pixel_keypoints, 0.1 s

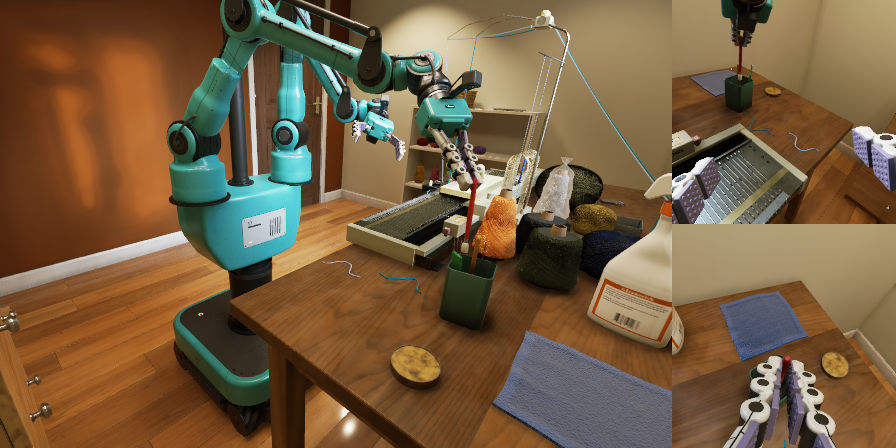R 218 -75 538, 17 88 -45, -97 6 -23, 6. L 114 -203 874, -8 64 -76, -92 -34 -19, 116. Camera 1095, 4 -93 -36

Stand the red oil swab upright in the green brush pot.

R606380517632461518623462520 L540357500518371500564400500
